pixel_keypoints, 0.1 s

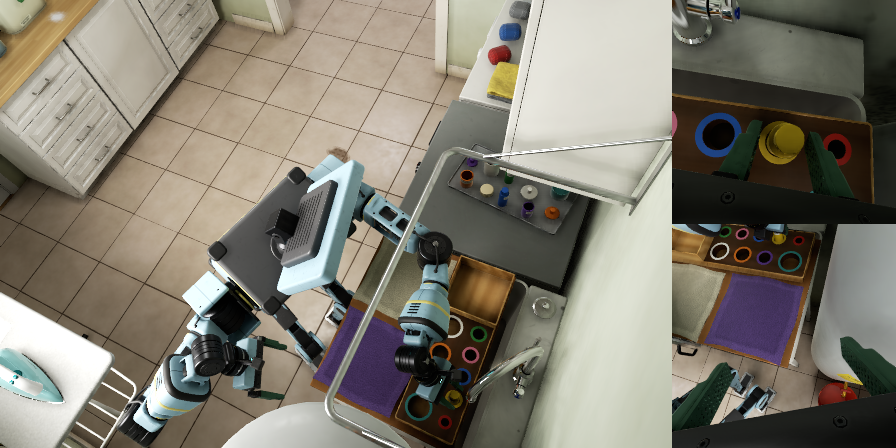R -139 364 1302, 70 35 63, 0 88 -48, 110. L 321 469 1431, 61 61 50, -50 79 -35, 45. Base. Camera 1596, -16 -47 -87

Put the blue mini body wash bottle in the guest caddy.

R404705500 L591721493
